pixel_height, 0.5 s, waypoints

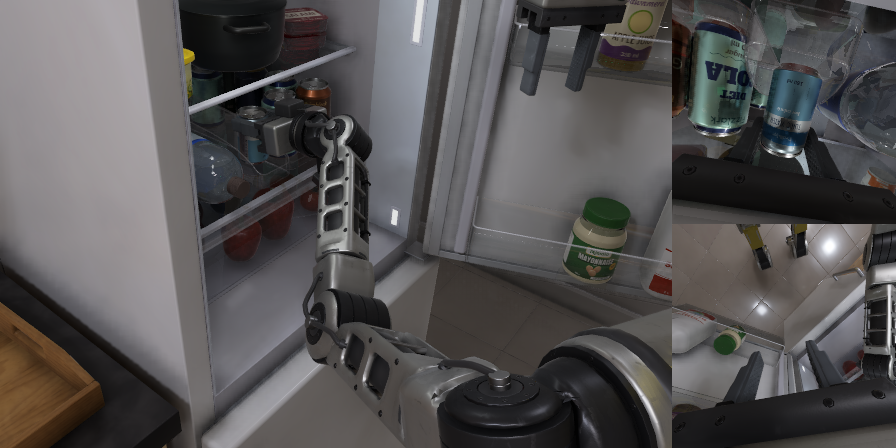R 273 252 700, 0 100 0, -95 0 -32, 55. L -118 420 921, -72 17 67, -68 0 -73, 49. Camera 521, 3 56 83, 100 -5 0

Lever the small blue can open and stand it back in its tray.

R482104235500559499463 L326155099500498500497
